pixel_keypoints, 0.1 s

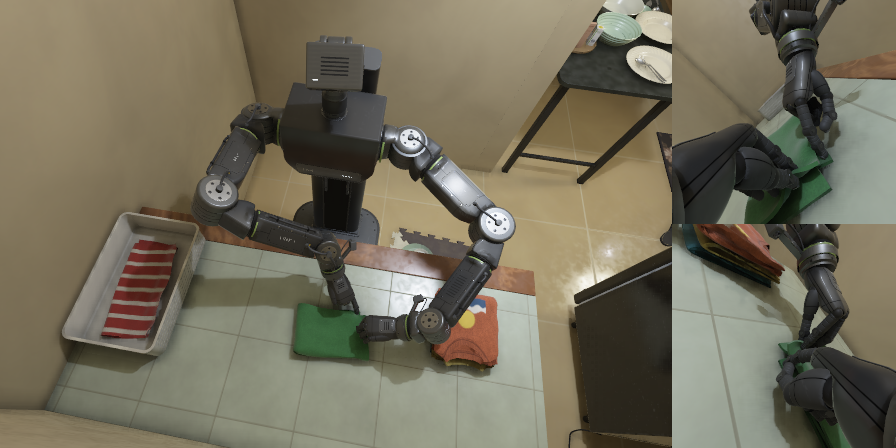R 25 213 1060, -2 47 88, 44 80 -41, 0, tips 28 66 79, 24 92 102, 4 34 54, -9 31 50, -19 31 46. L 76 282 1001, -40 40 82, 92 23 33, 0, tips 14 -34 106, 20 -45 106, 3 -44 107, -11 -38 103, -24 -40 92. Base. Camera 1909, 2 -46 -89

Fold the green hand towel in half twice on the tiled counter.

R510589501506604501509614501t500500500i500498501m500500500r500500500l500500500 L550640500t501475490i496515494m501509496r500500500l500500500 B500500500
